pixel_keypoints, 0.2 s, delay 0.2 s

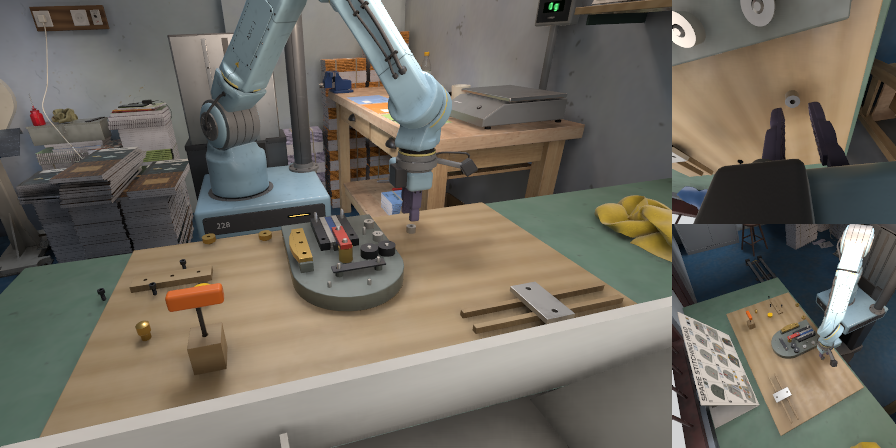R 142 -20 690, 4 89 45, -23 -43 87, 25. Camera 349, -4 -90 -44

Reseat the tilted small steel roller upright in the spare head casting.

R579406515580507512571491512
